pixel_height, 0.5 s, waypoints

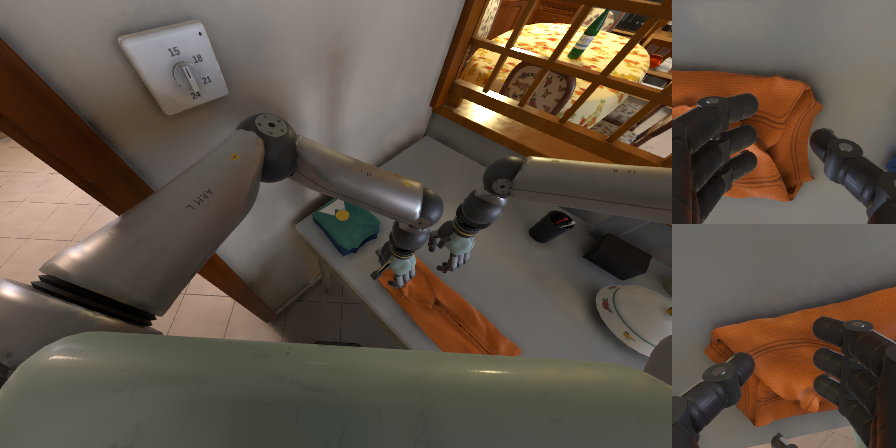R 310 614 296, -2 100 -3, 48 -1 -88, 40, tips 0 -30 145, 23 28 147, 0 28 147, -23 28 147. L 162 637 258, 2 100 2, -60 -1 80, 36, tips 0 27 145, 23 -26 146, 0 -27 147, -23 -26 147. Base. Head 3 56. Camera 723, 0 83 56, 100 0 0

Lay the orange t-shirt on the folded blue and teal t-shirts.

R418249080500477501501t500500500i500500500m500500500r500500500 L388270066500492499500t500501500i500500500m500500500r500500500 B500500500
